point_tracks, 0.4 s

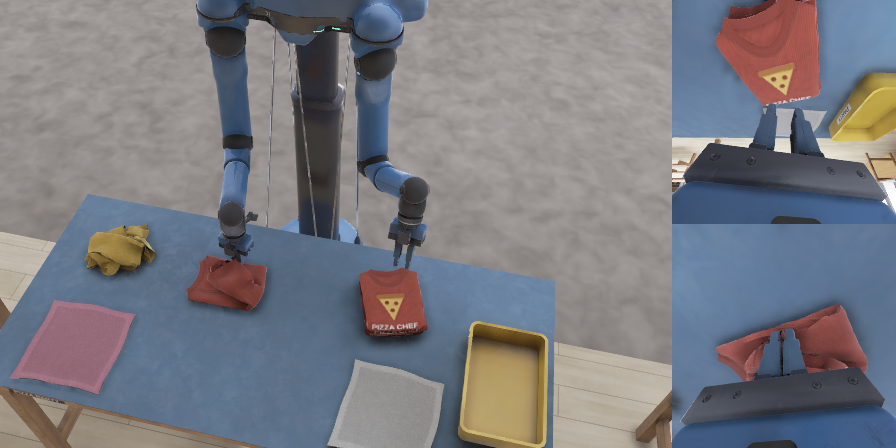R -305 115 2054, -2 64 77, 92 31 -24, 7. L 189 109 1856, -10 90 43, 93 25 -29, 23. Base. Camera 1691, 1 -64 -77
0: (234.1, 235.7, 1.962)
1: (234.1, 258.3, 2.058)
2: (241.8, 261.0, 2.051)
10: (407.9, 223.4, 1.804)
11: (408.7, 263.2, 1.849)
12: (394.2, 259.2, 1.862)
base: (0.000, 0.000, 0.000)

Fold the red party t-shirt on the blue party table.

0: (232.0, 234.2, 1.960)
1: (233.3, 257.5, 2.054)
2: (240.2, 259.7, 2.048)
10: (407.9, 223.5, 1.804)
11: (408.7, 263.2, 1.849)
12: (394.2, 259.2, 1.862)
